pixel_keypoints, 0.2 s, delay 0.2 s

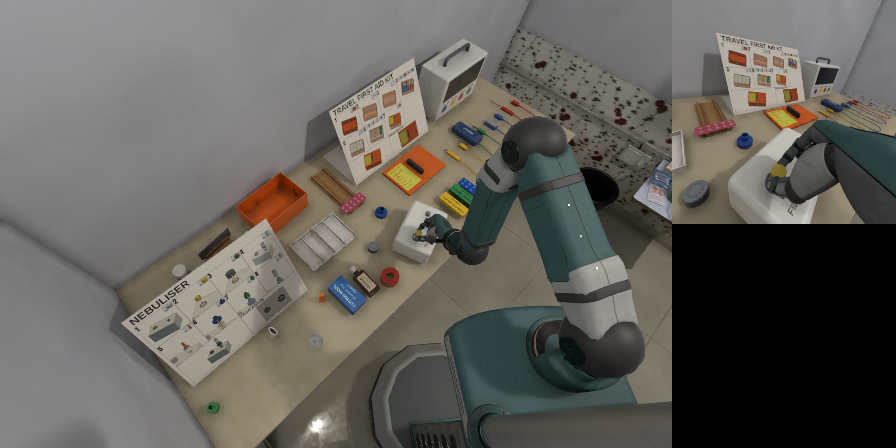R 264 30 1128, -49 31 82, 27 -83 48, 7, tips 16 32 124, 15 63 125, 7 45 63. Base. Camera 1904, 1 -50 -87

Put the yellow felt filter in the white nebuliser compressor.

R609498507580518509582511505t501511497i502490497m500500501 B500500500
